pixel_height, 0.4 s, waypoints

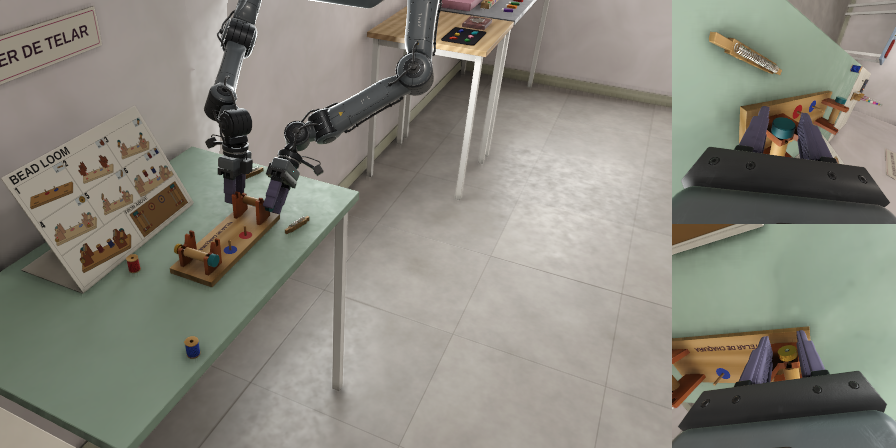R -266 893 1425, -7 99 -14, 40 16 90, 36. L -157 895 1380, -30 67 -68, -28 -74 -61, 41. Base. Camera 952, 1 57 82, 100 -1 0

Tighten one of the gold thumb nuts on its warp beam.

R234195059460499517500 L272205060554500476500 B500500500
